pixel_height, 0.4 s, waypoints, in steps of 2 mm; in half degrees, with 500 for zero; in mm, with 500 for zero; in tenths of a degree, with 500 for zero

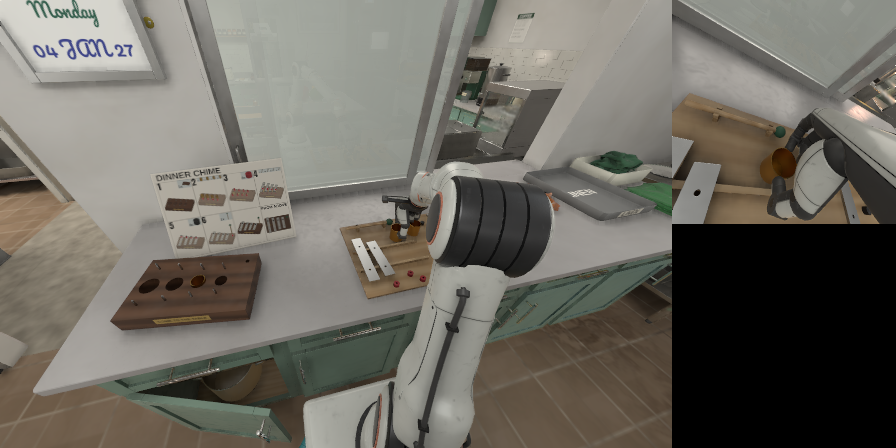R 250 591 677, -2 100 -6, 10 6 99, 29, tips 22 30 159, 23 99 156, 9 62 94, -14 58 84, -30 58 76. Base. Camera 1563, 0 64 77, 100 0 0

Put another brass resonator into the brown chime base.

R395226496500500500485t500507499i501494498m500500496r499502496l500501497
